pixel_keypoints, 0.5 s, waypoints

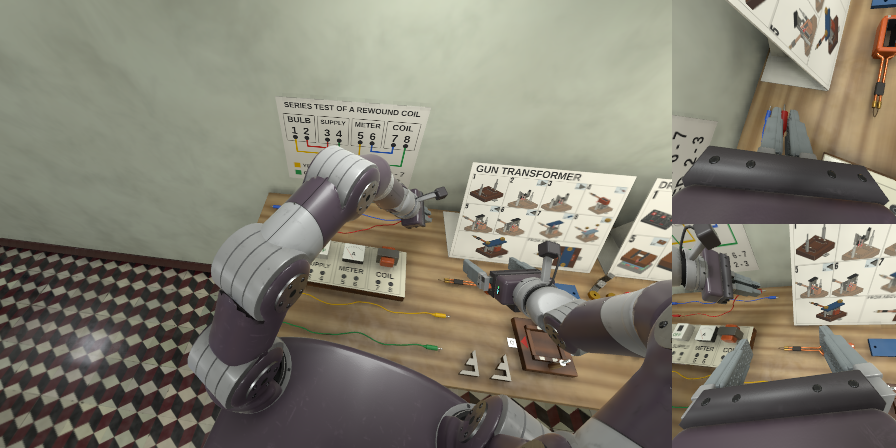R 345 94 630, -4 -26 97, 100 -4 3, 94. L 262 -21 827, 60 19 78, 0 97 -24, 11. Base. Camera 785, 0 -61 -80

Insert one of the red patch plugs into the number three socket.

R690600500628563500677559500 L541482386545502430548493423 B500500500
